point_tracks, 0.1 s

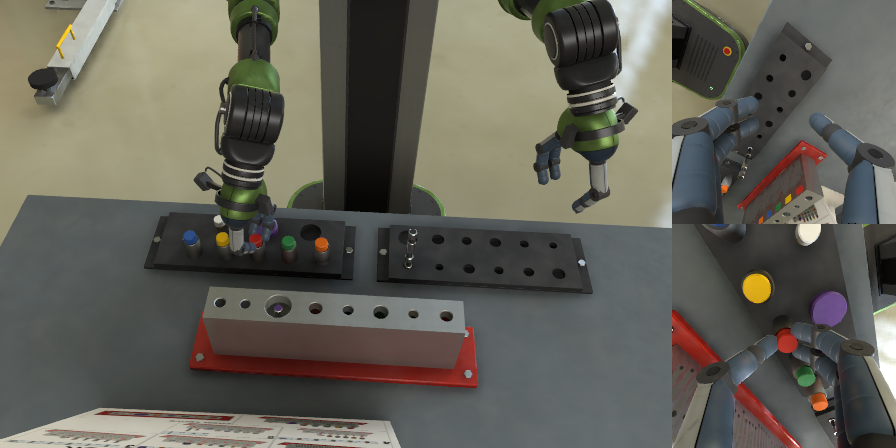R -135 26 1010, 4 56 83, 40 -77 50, 11, tips 0 -14 145, 12 15 146, -12 15 146. L 344 -54 920, 0 64 77, 43 69 -58, 50, tips 0 34 146, 12 -33 147, -12 -33 147. Base. Camera 861, 0 -64 -77
0: (241.1, 195.0, 0.910)
1: (248.8, 246.1, 1.002)
2: (257.7, 231.2, 1.018)
3: (0.000, -0.014, 0.145)
4: (0.012, 0.015, 0.146)
5: (-0.012, 0.015, 0.146)
10: (589.4, 126.3, 0.828)
11: (579.1, 202.7, 0.900)
12: (549.0, 172.0, 0.940)
13: (0.000, 0.034, 0.146)
14: (0.012, -0.033, 0.147)
15: (-0.012, -0.033, 0.147)
base: (0.000, 0.000, 0.000)

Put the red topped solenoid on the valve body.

0: (240.5, 184.7, 0.891)
1: (250.0, 235.0, 0.986)
2: (255.8, 225.4, 0.996)
3: (0.000, -0.001, 0.140)
4: (0.012, 0.006, 0.143)
5: (-0.012, 0.006, 0.143)
10: (589.4, 126.2, 0.828)
11: (579.1, 202.7, 0.900)
12: (549.0, 172.0, 0.940)
14: (0.012, -0.033, 0.146)
